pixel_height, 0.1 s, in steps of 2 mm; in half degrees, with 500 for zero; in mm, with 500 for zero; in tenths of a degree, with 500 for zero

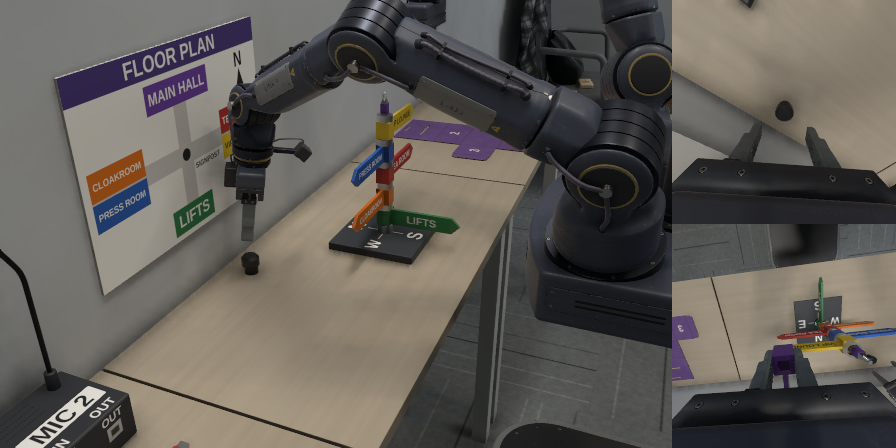R 156 313 1301, 0 100 0, -45 0 -89, 25. L -177 535 1088, -15 99 -1, 8 0 -100, 60. Base. Camera 1381, -2 44 90, 100 4 0

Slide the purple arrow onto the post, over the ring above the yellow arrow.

R406063542500498500475 L245229419500502503500 B500500500
